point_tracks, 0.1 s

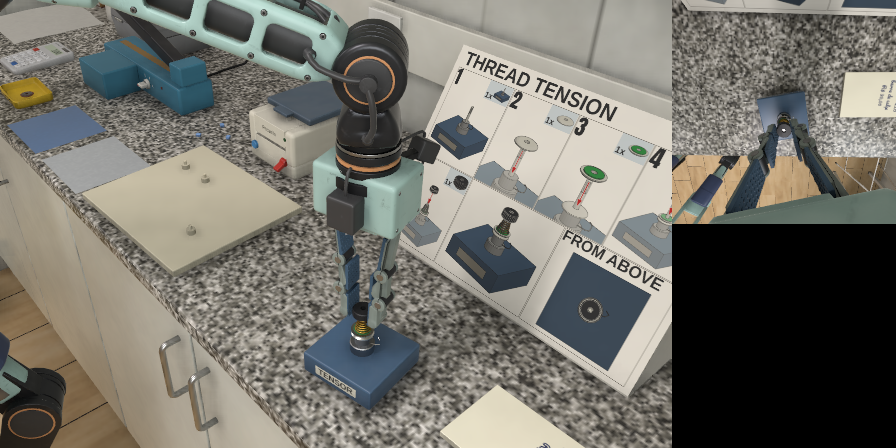R 31 87 769, 0 81 58, 83 32 -45, 23. Base. Camera 621, 0 -82 -58
0: (365.5, 213.0, 0.699)
1: (346.6, 293.6, 0.779)
2: (379.1, 307.9, 0.759)
base: (0.000, 0.000, 0.000)

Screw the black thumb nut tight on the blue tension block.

0: (364.6, 213.1, 0.699)
1: (353.8, 292.3, 0.781)
2: (370.0, 310.6, 0.756)
